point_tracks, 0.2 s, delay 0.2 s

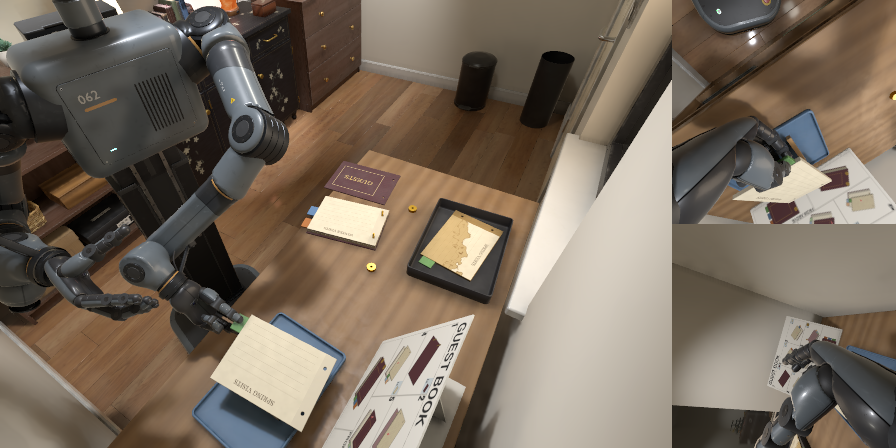R -318 64 574, 92 -39 2, 38 87 -32, 96, tips 17 -13 122, 29 106 123, 6 107 125, -18 107 121. L -207 200 787, 90 31 -31, -2 -67 -74, 0, tips 17 -49 120, 25 -64 124, 6 -66 123, -13 -42 56. Camera 812, -5 -68 -73
0: (56.1, 295.8, 0.572)
1: (121.3, 231.8, 0.592)
2: (136.8, 300.0, 0.556)
3: (0.017, -0.013, 0.122)
4: (0.029, 0.106, 0.123)
5: (0.006, 0.107, 0.125)
6: (-0.018, 0.107, 0.121)
10: (192.5, 296.7, 0.824)
11: (236.0, 315.3, 0.780)
12: (238.1, 319.9, 0.795)
13: (0.017, -0.049, 0.120)
14: (0.025, -0.064, 0.124)
15: (0.006, -0.066, 0.123)
16: (-0.013, -0.042, 0.056)

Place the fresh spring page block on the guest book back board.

0: (56.1, 295.6, 0.572)
1: (121.4, 231.6, 0.592)
2: (136.7, 299.8, 0.556)
10: (200.6, 275.0, 0.856)
11: (241.4, 292.7, 0.809)
12: (243.5, 297.5, 0.823)
13: (0.024, -0.078, 0.100)
14: (0.023, -0.045, 0.117)
15: (0.006, -0.050, 0.116)
